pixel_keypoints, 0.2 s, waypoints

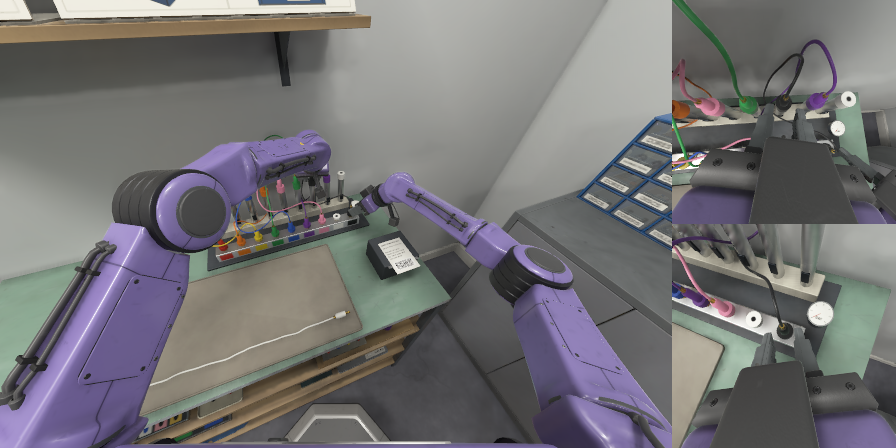R 71 -52 789, -50 24 83, 63 -55 54, 28. L -80 -157 738, -10 8 99, 99 -9 11, 28. Base. Head 0 46. Camera 620, 0 -69 -72

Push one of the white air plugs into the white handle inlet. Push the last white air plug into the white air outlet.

R549462445520486452529475454 L477412409484437423469435423 B500500500 E499500
